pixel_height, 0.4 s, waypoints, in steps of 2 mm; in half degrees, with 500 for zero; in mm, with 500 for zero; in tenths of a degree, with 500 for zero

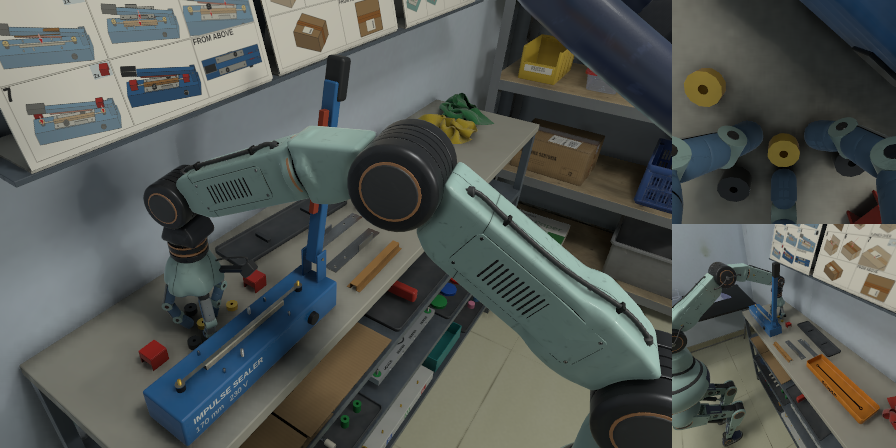R -222 633 622, 0 100 0, -47 0 -88, 32, tips 0 -24 146, 21 12 147, -21 12 147. Base. Camera 1489, 1 57 82, 100 -1 0

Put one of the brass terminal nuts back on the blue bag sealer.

R202320428500500500490t500504499i493497498m507497498
